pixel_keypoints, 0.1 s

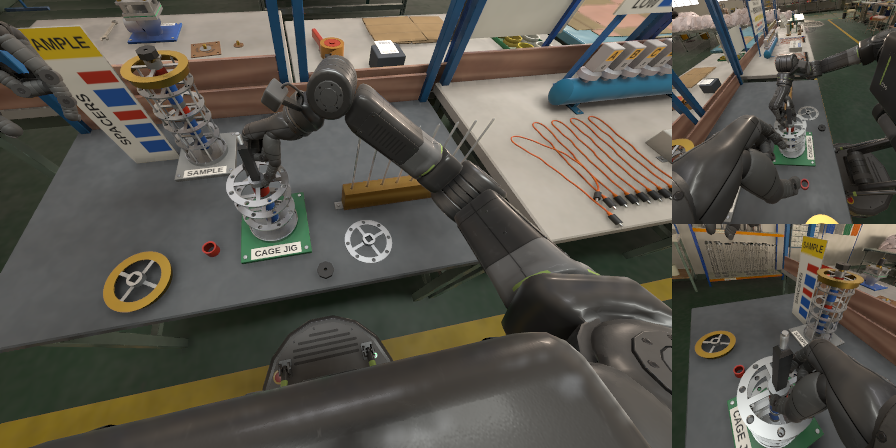R -159 -98 454, -31 79 53, -83 -50 25, 15, tips 15 25 124, 15 67 125, 6 45 63, -10 43 56, -22 42 51. L -369 -133 278, 25 80 55, -84 46 -29, 29, tips 15 -16 124, 15 -77 126, 6 -44 74, -10 -40 66, -21 -39 59. Base. Head -11 53. Camera 540, 3 -49 -87

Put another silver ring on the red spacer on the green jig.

R431338510426433513418426505t502521494i503481494m500500500r500499500l500500500 L111144499182348502226331497t500500500m500500500r500500500l499500500 B500500500
